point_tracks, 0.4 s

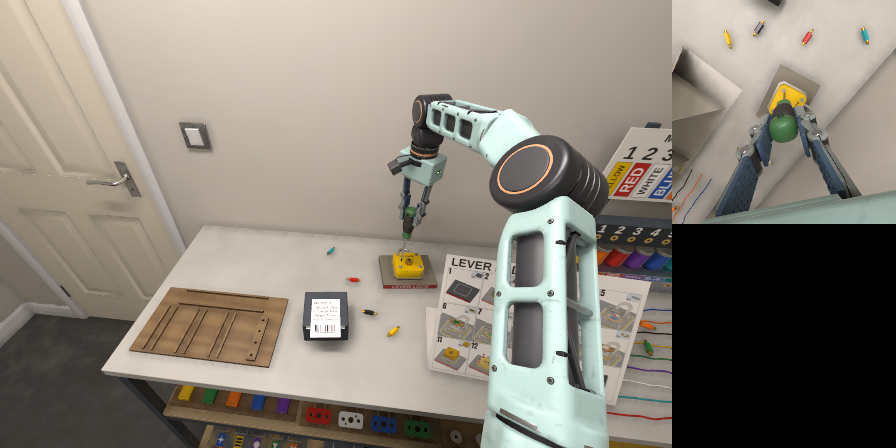R 203 -25 825, 0 77 64, -68 -47 56, 31. Base. Camera 773, 0 -77 -63
0: (417.8, 175.4, 0.749)
1: (417.8, 218.2, 0.811)
2: (402.4, 209.8, 0.839)
base: (0.000, 0.000, 0.000)

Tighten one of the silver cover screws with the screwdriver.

0: (416.1, 183.1, 0.762)
1: (411.9, 221.8, 0.833)
2: (405.4, 218.9, 0.843)
